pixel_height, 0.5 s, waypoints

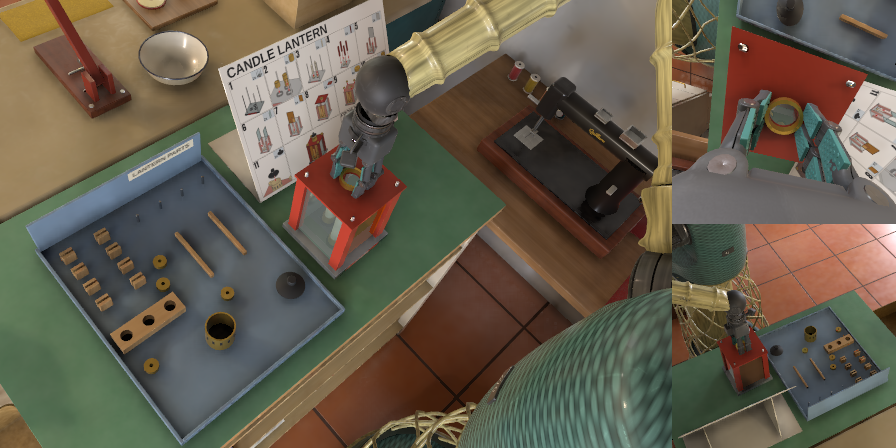R 177 846 622, 0 100 1, -71 0 71, 44. Base. Camera 1056, 14 85 51, 99 -17 0

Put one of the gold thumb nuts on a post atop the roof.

R353169227500500500514 B500500500
